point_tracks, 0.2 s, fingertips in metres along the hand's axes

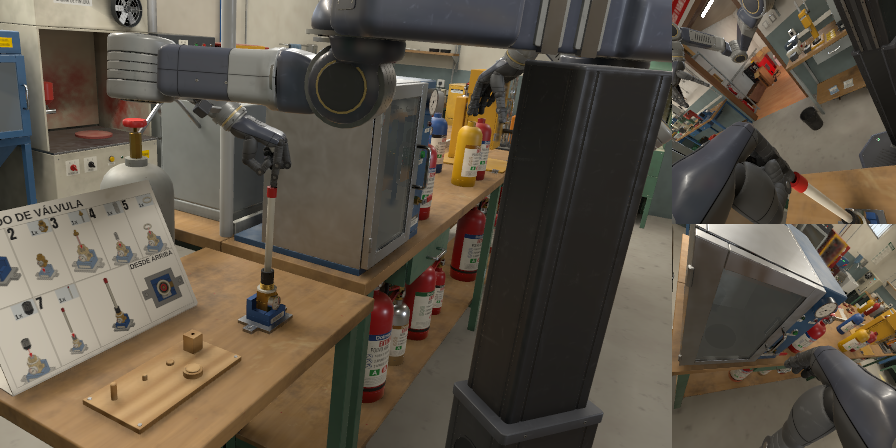R 357 -260 1300, -8 95 32, -36 -32 88, 96, tips 15 -12 123, 21 106 124, 4 106 125, -13 107 122, -28 104 102. L -126 -87 1107, 14 94 31, -99 12 9, 0, tips 21 -44 81, 17 -47 124, 6 -43 75, -10 -40 66, -22 -38 60. Base. Camera 596, 8 -94 -32
0: (494.3, 60.6, 1.262)
1: (501.0, 116.9, 1.249)
2: (471.6, 109.7, 1.351)
3 thumb: (0.015, -0.012, 0.123)
4 index: (0.021, 0.106, 0.124)
5 middle: (0.004, 0.106, 0.125)
6 ring: (-0.013, 0.107, 0.122)
7 little: (-0.028, 0.104, 0.102)
10: (261.4, 120.7, 1.069)
11: (267.6, 180.7, 1.107)
12: (277.3, 179.4, 1.106)
13 thumb: (0.021, -0.044, 0.081)
14 index: (0.017, -0.047, 0.124)
15 middle: (0.006, -0.043, 0.075)
16 ring: (-0.010, -0.040, 0.066)
17 little: (-0.022, -0.038, 0.060)
base: (0.000, 0.000, 0.000)

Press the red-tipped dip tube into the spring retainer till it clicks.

0: (493.4, 60.7, 1.263)
1: (500.1, 117.0, 1.251)
2: (470.9, 109.8, 1.352)
10: (260.5, 129.3, 1.075)
11: (266.0, 188.7, 1.113)
12: (275.7, 187.6, 1.111)
